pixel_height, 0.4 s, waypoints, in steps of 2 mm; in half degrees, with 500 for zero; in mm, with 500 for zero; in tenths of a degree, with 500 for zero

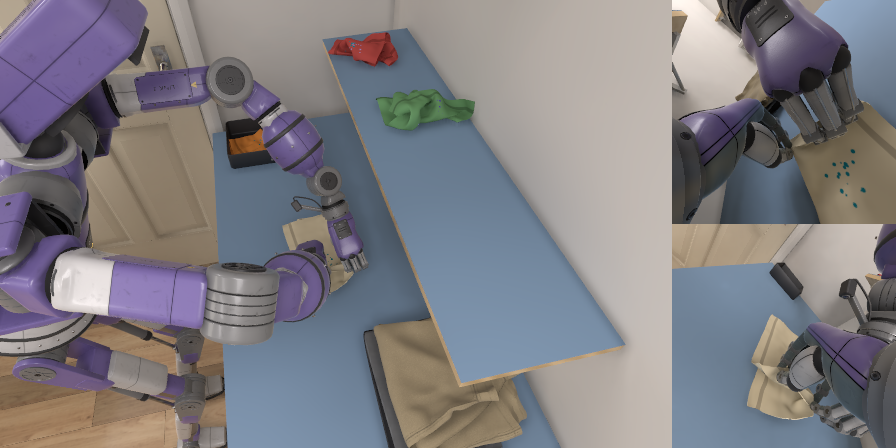R -77 885 601, 17 97 17, -22 -13 97, 0, tips 15 44 123, 20 55 123, 4 56 126, -12 60 122. L 11 885 619, 22 98 2, -29 4 95, 0, tips 16 -41 124, 21 -54 123, 4 -55 125, -13 -61 122. Base. Camera 1700, -2 76 65, 100 3 0

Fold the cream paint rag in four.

R313269409500500500500t506516493i500488494m500498499r500500500 L350262409500500500500t503490497i499512494m500500500r500500500 B500500500
